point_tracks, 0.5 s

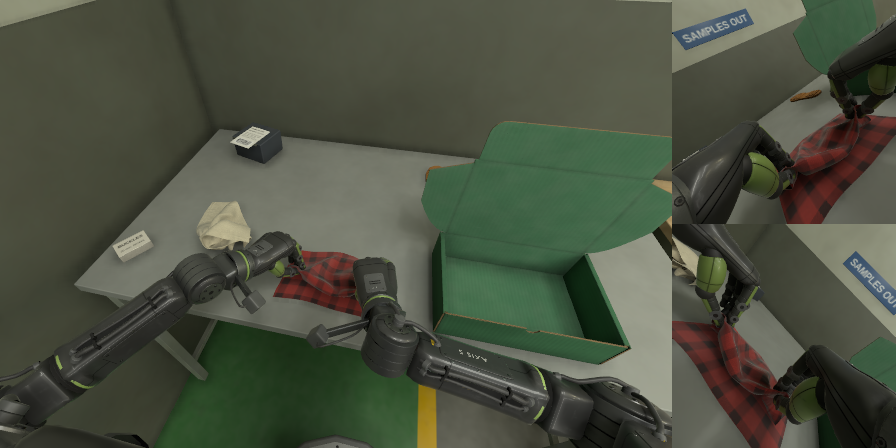R 60 125 625, 7 30 95, -11 -95 30, 0, tips 13 33 123, 21 46 124, 4 45 125, -12 47 122, -28 90 109. L -81 91 658, 39 43 82, -52 83 -19, 0, tips 16 -34 124, 21 -47 125, 5 -45 125, -13 -46 122, -28 -49 109. Base. Head 12 47. Camera 596, 0 -68 -73
0: (365.0, 275.2, 0.510)
1: (364.1, 287.4, 0.622)
2: (362.8, 277.8, 0.628)
3: (0.013, 0.033, 0.123)
4: (0.021, 0.046, 0.124)
5: (0.004, 0.045, 0.125)
6: (-0.012, 0.047, 0.122)
7: (-0.028, 0.090, 0.109)
10: (267.4, 244.1, 0.560)
11: (295.9, 268.0, 0.656)
12: (300.8, 260.3, 0.660)
13: (0.016, -0.034, 0.124)
14: (0.021, -0.047, 0.125)
15: (0.005, -0.045, 0.125)
16: (-0.013, -0.046, 0.122)
17: (-0.028, -0.049, 0.109)
base: (0.000, 0.000, 0.000)
head: (0.209, 0.816)

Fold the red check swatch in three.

0: (364.0, 311.1, 0.504)
1: (362.1, 308.1, 0.621)
2: (360.8, 298.4, 0.624)
3: (0.016, 0.042, 0.121)
4: (0.020, 0.039, 0.121)
5: (0.004, 0.043, 0.123)
7: (-0.027, 0.090, 0.109)
10: (254.6, 273.7, 0.558)
11: (289.5, 286.6, 0.658)
12: (293.7, 278.5, 0.659)
13: (0.016, -0.044, 0.121)
14: (0.020, -0.040, 0.122)
15: (0.005, -0.043, 0.124)
16: (-0.013, -0.047, 0.122)
